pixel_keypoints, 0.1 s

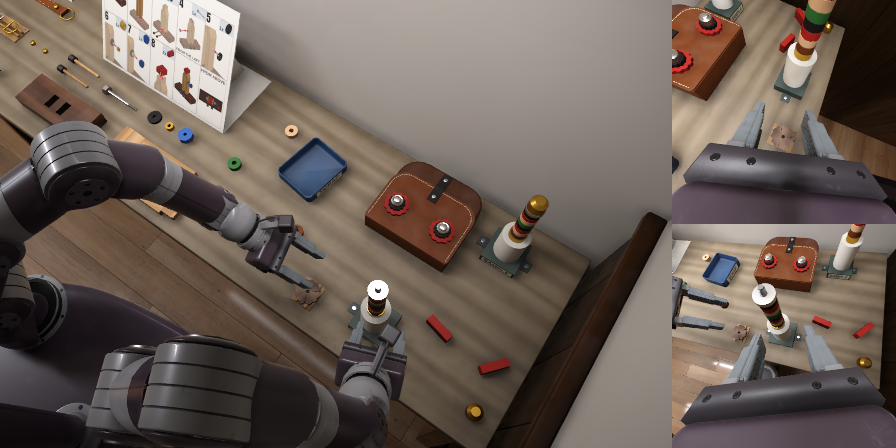R 70 183 872, 20 -31 93, 97 21 -14, 56. L -49 85 1023, 70 50 50, -36 86 -36, 53. Base. Camera 1104, -4 -40 -91

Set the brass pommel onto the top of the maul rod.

R547762522542687520584713515 L425519500466591500481540500 B500500500
